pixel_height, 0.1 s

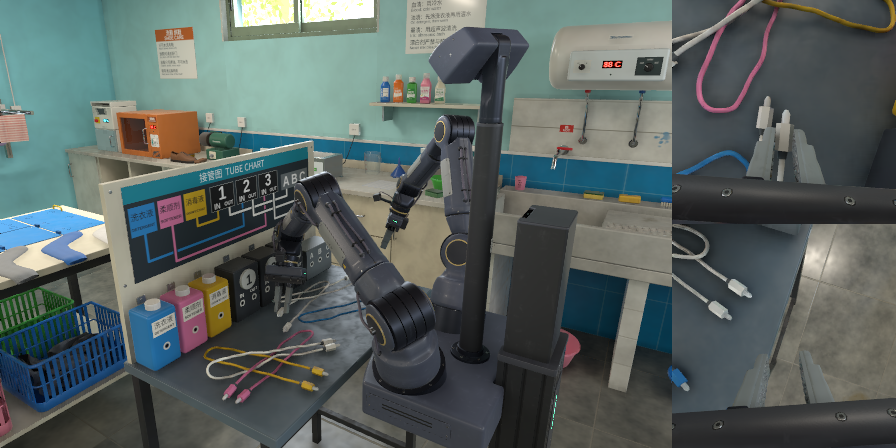R 166 575 1564, -35 94 6, 18 0 98, 30. L -160 642 1211, -10 89 -44, -97 0 23, 17. Base. Camera 691, 0 31 95, 100 1 0

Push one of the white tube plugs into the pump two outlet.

R384242116 L283294091500510500483 B500500500
